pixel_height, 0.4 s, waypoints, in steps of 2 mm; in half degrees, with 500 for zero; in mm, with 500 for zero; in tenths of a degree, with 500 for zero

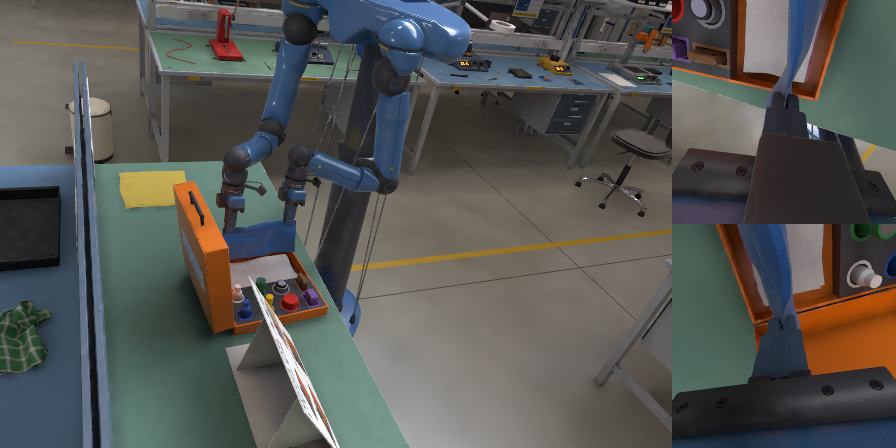R -148 997 1348, 1 98 -18, 44 -17 -88, 3. L 28 997 1436, -1 98 -20, -44 17 88, 2. Base. Camera 1978, 11 56 82, 98 -18 0

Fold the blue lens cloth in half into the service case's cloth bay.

R233241488498498500499 L293232488499498498499 B500500500
